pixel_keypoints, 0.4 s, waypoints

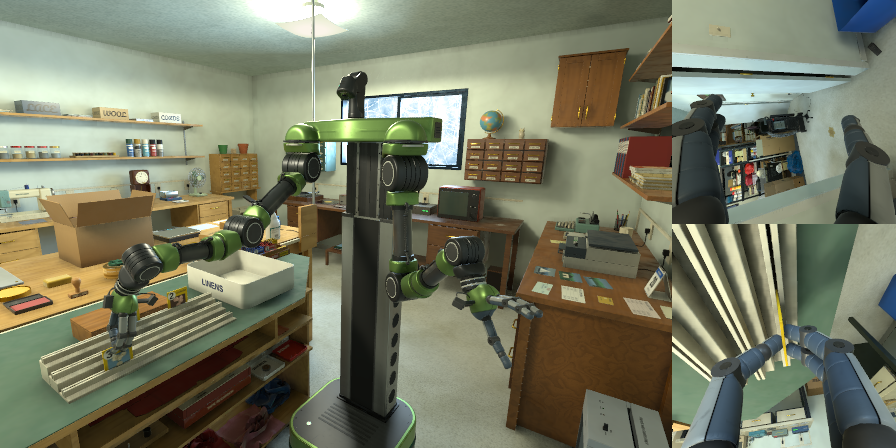R -565 316 908, -9 99 -6, 82 5 -56, 0, tips 0 -8 144, 12 7 146, -12 8 146. L 384 241 740, 30 50 -81, -11 86 49, 126, tips 0 75 145, 12 -74 147, -12 -74 147. Base. Camera 587, 1 -98 -22

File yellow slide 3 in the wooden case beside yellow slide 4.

R287604497280673496283675496t500508497i500494497m500495498 L643611500667703499692630500 B500500500
